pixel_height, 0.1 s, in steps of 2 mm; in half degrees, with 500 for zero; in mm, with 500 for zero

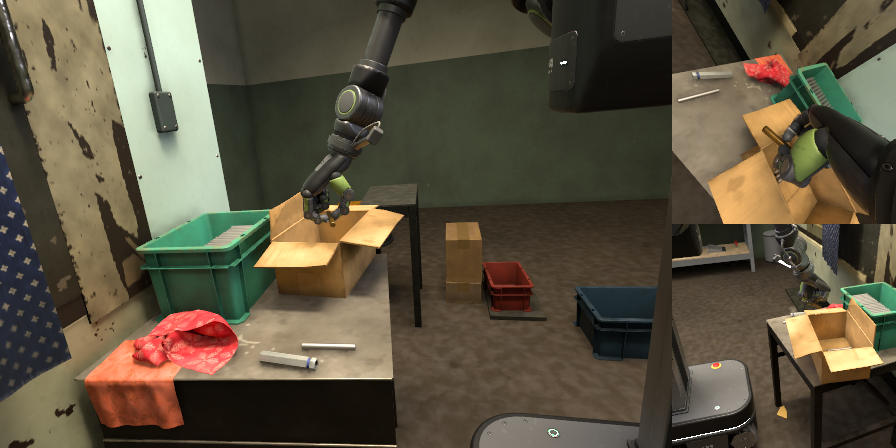R -32 207 730, 17 99 3, -98 17 -10, 1, tips 19 38 97, 22 60 96, 6 50 63, -12 47 57, -25 45 52. Camera 861, -3 28 96, 99 10 0

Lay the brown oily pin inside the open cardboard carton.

R332213326501489494499t501504498i501496498m500500500r500500500l500500500
